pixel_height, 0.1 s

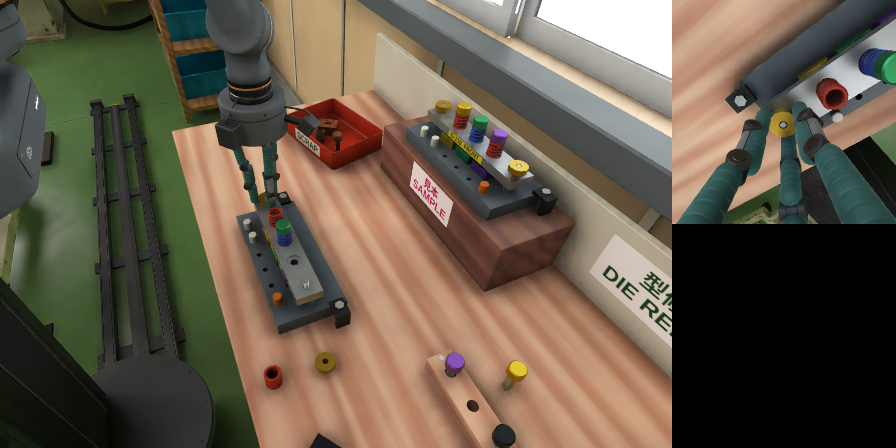R -124 500 576, 0 100 0, 51 0 -86, 27. Base. Camera 580, 1 70 71, 100 -1 0

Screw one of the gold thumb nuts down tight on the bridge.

R265194081500501500517 B500500500
